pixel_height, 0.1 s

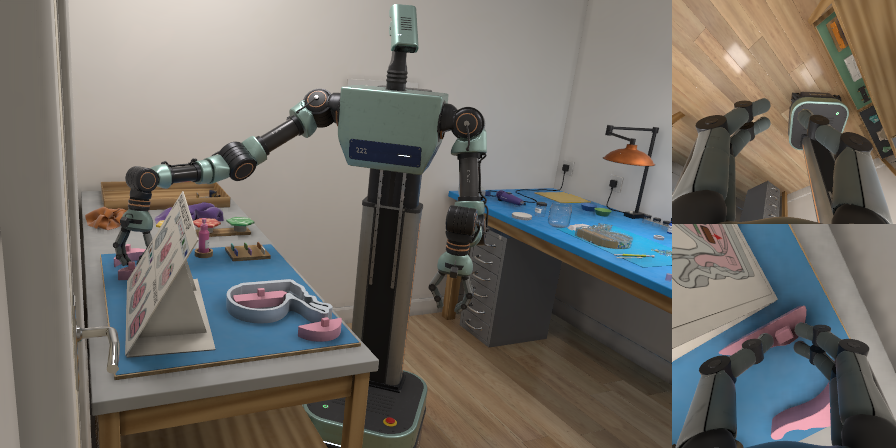R -532 630 1596, -6 98 -20, -99 -4 14, 23, tips 0 -20 145, 12 20 147, -12 18 147. L 352 635 1459, 0 100 0, -96 0 29, 30, tips 0 24 146, 12 -23 147, -12 -23 147. Base. Camera 691, 2 29 96, 100 -8 0

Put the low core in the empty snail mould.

R132261058500500500491t500505500i500495500m500494500 L449303056500500500499t500501500i500500500m500500500 B500500500
